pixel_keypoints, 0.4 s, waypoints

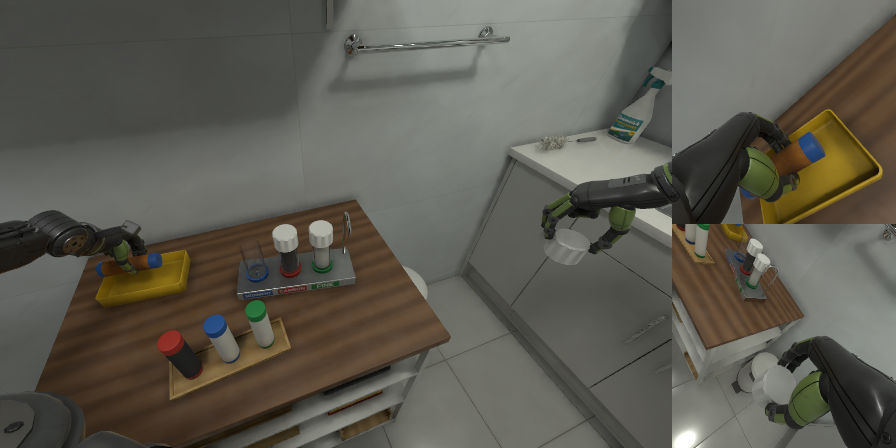R 430 26 506, 1 75 66, -76 -42 49, 51, tips 15 14 124, 24 79 125, 6 80 125, -10 43 56, -22 41 51. L -497 96 692, 0 76 65, 24 63 -73, 31, tips 15 -23 124, 24 -68 125, 7 -68 125, -10 -42 56, -22 -41 51. Base. Head 19 41. Camera 610, 0 -75 -66

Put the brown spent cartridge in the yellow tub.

R776436501752530509716510494t502523496i499490499m500488497r501499501l501499501 L284521539306579544310563527t503473492i497514497m499513496r500500500l501501501 B500500500 E500500
